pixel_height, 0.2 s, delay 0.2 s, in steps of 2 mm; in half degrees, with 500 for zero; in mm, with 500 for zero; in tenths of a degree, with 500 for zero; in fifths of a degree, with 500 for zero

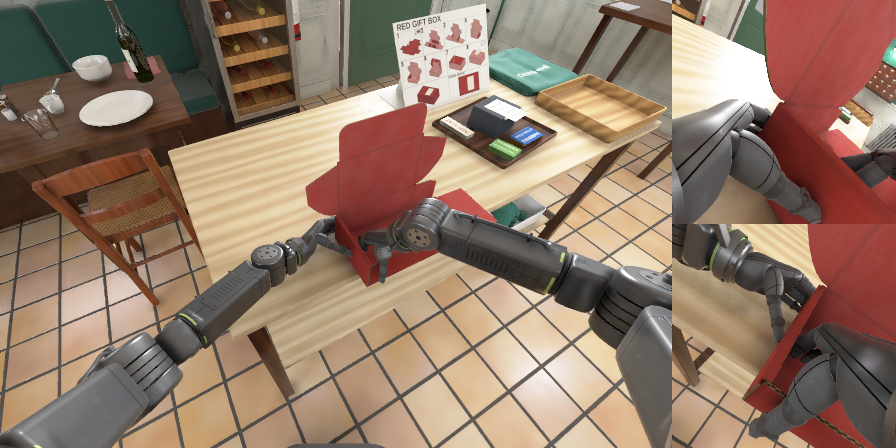R 75 594 375, -12 96 -25, -50 15 85, 78, tips 14 -7 103, 18 79 107, 3 90 106, -11 90 102, -23 87 86. L 27 593 455, 96 27 5, 5 0 -100, 81, tips 13 12 103, 18 -89 104, 3 -90 105, -11 -90 102, -24 -88 86. Base. Head 0 50. Camera 1417, 0 77 64, 100 0 0

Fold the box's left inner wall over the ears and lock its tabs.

R366267409497495500502t500501500i516507498m500500499r500500500l500501500 L350233412500496500493t509468504i500500500m500500499r500500500l500501500 B500500500
